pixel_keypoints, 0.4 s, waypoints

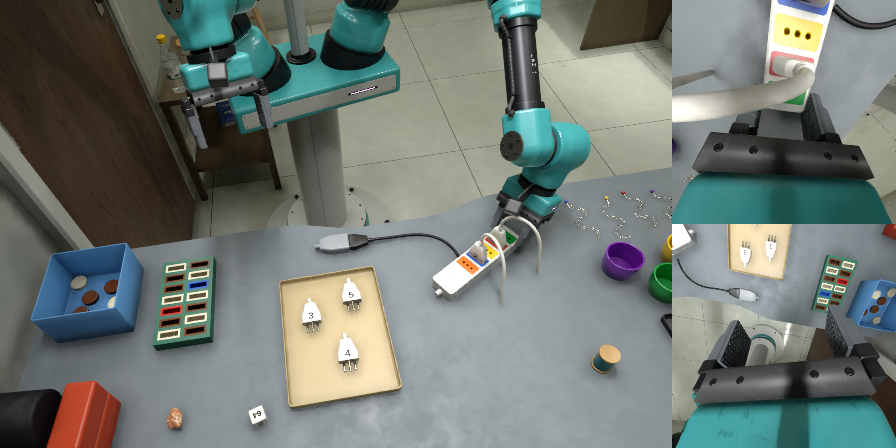R -157 -145 730, 18 87 46, -89 35 -31, 94. L 349 12 952, -22 78 58, -61 -57 54, 49. Camera 799, -8 -64 -76

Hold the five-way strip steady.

R374235500 L703434498663495497686522501
